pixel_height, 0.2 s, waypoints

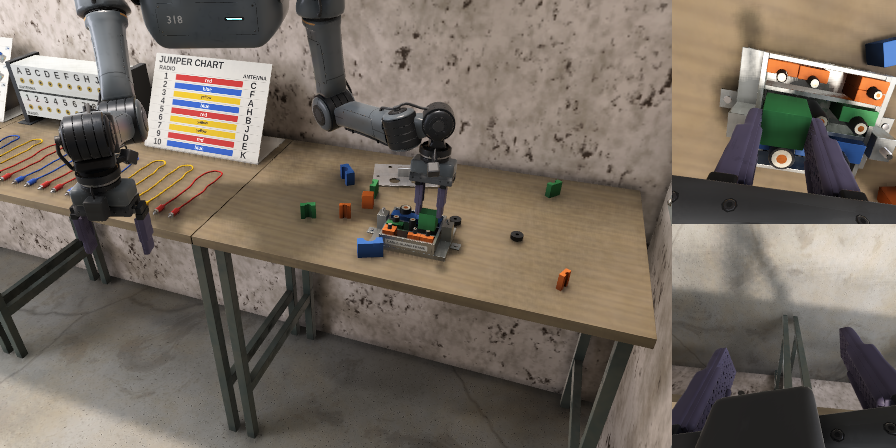R -400 563 813, 0 100 0, -100 0 6, 94. L 197 679 1096, -4 99 -11, -93 0 37, 38. Base. Camera 775, -1 55 84, 100 3 0

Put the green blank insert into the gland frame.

L428210092500500500491 B500500500
